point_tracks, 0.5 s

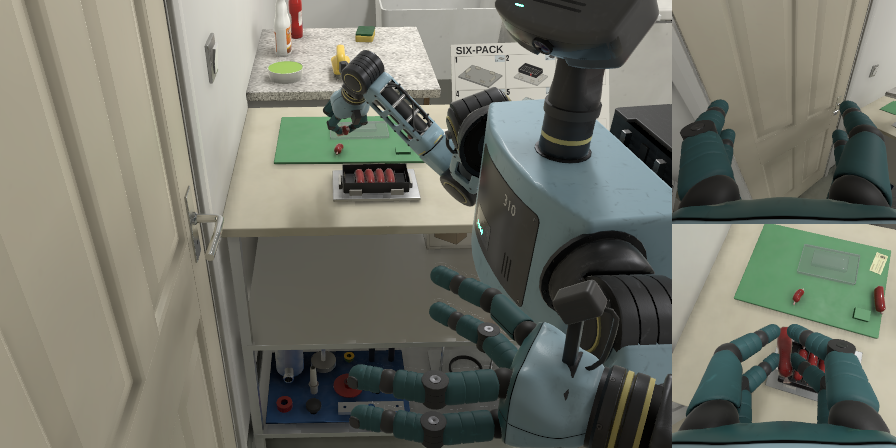R 15 -239 1481, -18 31 94, 96 -17 24, 6, tips 19 -11 131, 19 11 131, -19 12 131, -19 -11 131. L 56 89 475, -85 -23 47, 52 -45 73, 112, tips 19 66 131, 19 -66 131, -19 -66 131, -19 66 131. Base. Camera 817, -1 -82 -57
0: (351.8, 96.1, 1.369)
1: (336.1, 122.1, 1.478)
2: (346.6, 120.6, 1.484)
3: (0.019, -0.011, 0.131)
4: (0.019, 0.011, 0.131)
5: (-0.019, 0.012, 0.131)
6: (-0.019, -0.011, 0.131)
10: (574.2, 398.6, 0.418)
11: (444.4, 295.0, 0.523)
12: (367.6, 398.5, 0.427)
13: (0.019, 0.066, 0.131)
14: (0.019, -0.066, 0.131)
15: (-0.019, -0.066, 0.131)
16: (-0.019, 0.066, 0.131)
base: (0.000, 0.000, 0.000)

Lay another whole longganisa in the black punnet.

0: (350.6, 116.3, 1.366)
1: (343.7, 143.2, 1.478)
2: (354.8, 143.0, 1.478)
4: (0.019, 0.010, 0.131)
5: (-0.019, 0.007, 0.129)
6: (-0.019, -0.007, 0.129)
10: (574.0, 399.0, 0.418)
11: (444.3, 295.3, 0.523)
12: (367.4, 398.8, 0.427)
